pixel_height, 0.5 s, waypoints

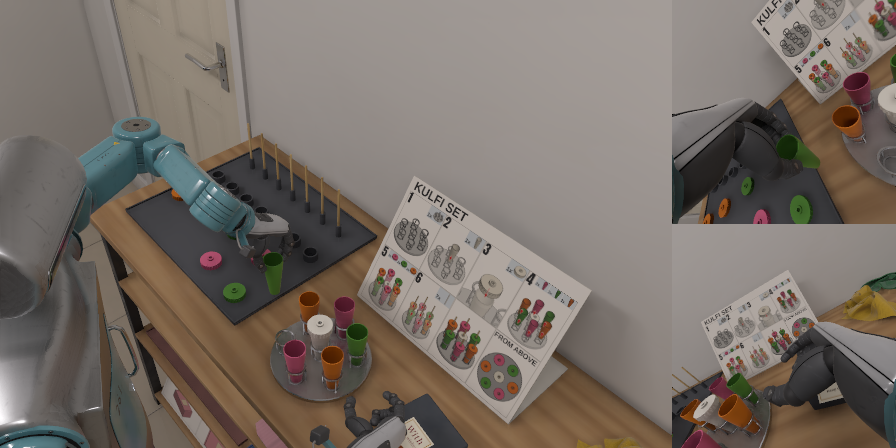R 63 940 606, -18 34 92, 98 0 19, 29, tips 15 16 124, 15 77 125, 6 43 74. L -121 926 921, 0 100 0, -71 0 -70, 35, tips 15 -20 124, 22 -70 126, 4 -70 125. Base. Camera 1083, 0 67 74, 100 -1 0

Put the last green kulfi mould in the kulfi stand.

R369399143500500500499t501501500i500500500m500500500 L281299155500495500485t503486498i500509498m500504499
